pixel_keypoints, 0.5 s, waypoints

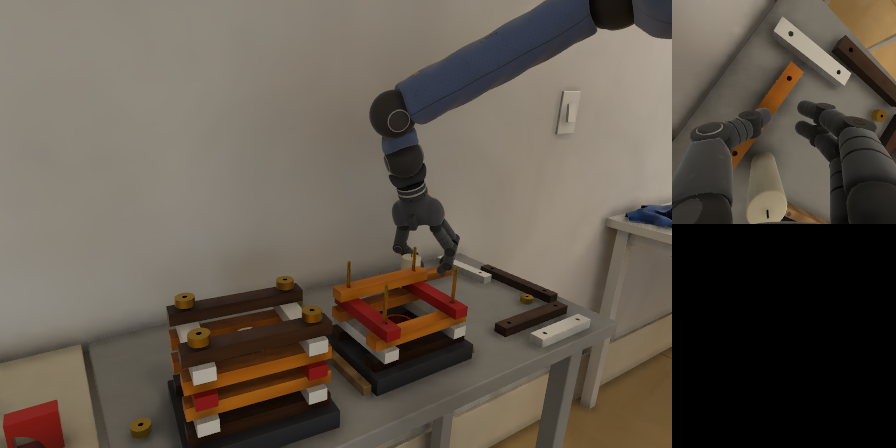R 212 87 1064, 29 83 48, 88 -4 -47, 32, tips 0 -28 177, 15 27 178, -15 27 178. Base. Camera 456, 2 -95 -31

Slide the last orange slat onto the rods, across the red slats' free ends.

R584484517581555503599560499t500501500i500500500m500500500 B500500500
